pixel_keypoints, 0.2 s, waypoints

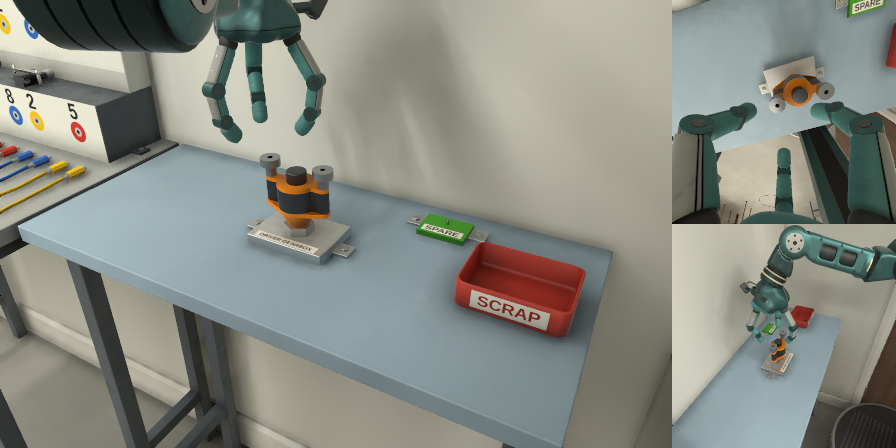R -83 -121 651, 3 90 43, 26 41 -87, 72, tips 0 -45 152, 38 22 152, -38 22 152. Base. Camera 393, -1 -85 -52

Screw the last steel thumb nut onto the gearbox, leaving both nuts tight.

R410151420411307440432343435t500499500i501501500m499501500 B500500500
